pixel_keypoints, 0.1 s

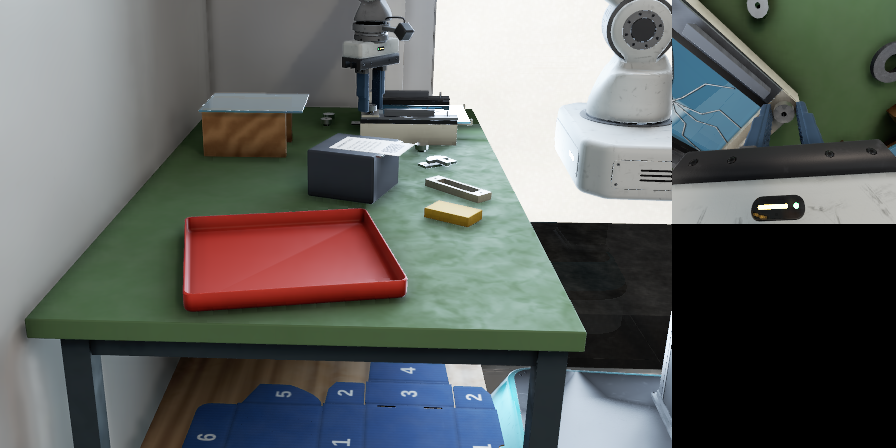R 66 -230 1574, 0 94 34, -70 25 -67, 28. Base. Camera 402, 0 -94 -34

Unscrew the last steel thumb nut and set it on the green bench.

R535225500545319494522321507
